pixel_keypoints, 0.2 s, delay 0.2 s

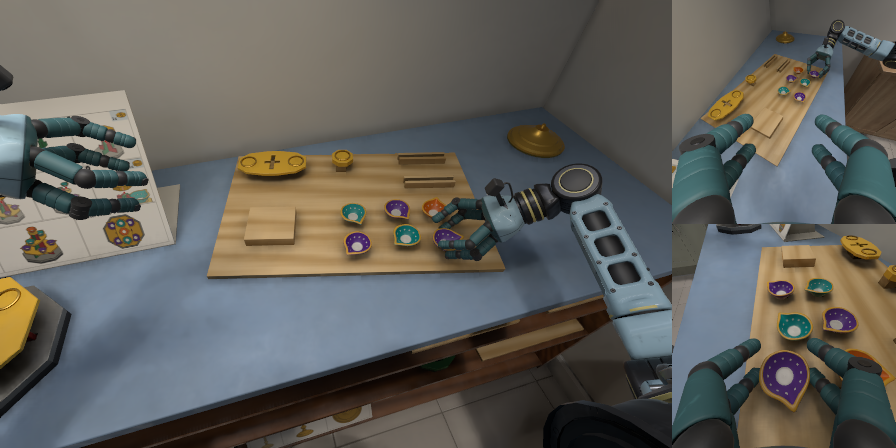R 214 22 631, -82 36 45, 3 -76 65, 47, tips 19 -32 131, 19 32 131, -19 32 131, -19 -32 132. L -253 -63 386, 71 5 71, 51 66 -56, 63, tips 19 40 131, 19 -40 131, -19 -40 131, -19 40 131. Base. Head -15 49. Camera 1347, 0 -65 -76

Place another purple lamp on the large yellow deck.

R683458445t500500501i500500500m500499500r500502499 L144387500294453496285391503t500500500i500500500m500500500r500500500 B500500500
